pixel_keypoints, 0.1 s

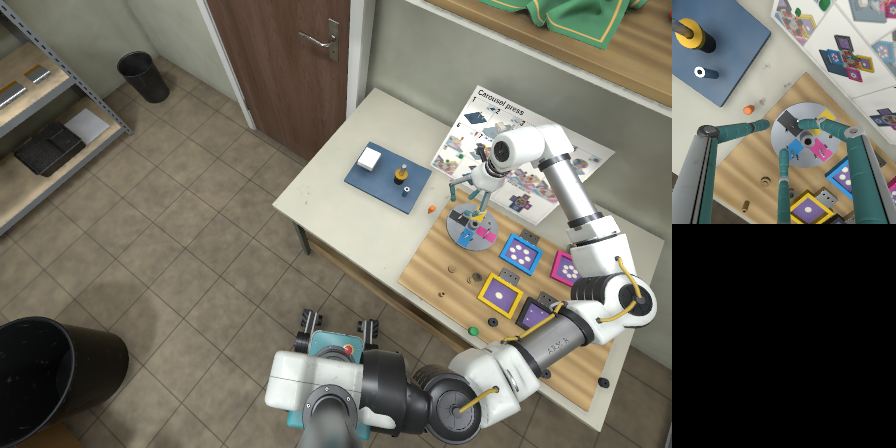R 405 -68 928, 1 35 94, 92 36 -15, 50, tips 0 -32 200, 27 16 200, -27 16 200. Base. Camera 959, -1 -36 -93

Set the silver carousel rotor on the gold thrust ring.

R657466524628485520650495521t500500500i500500500m501500500 B500500500
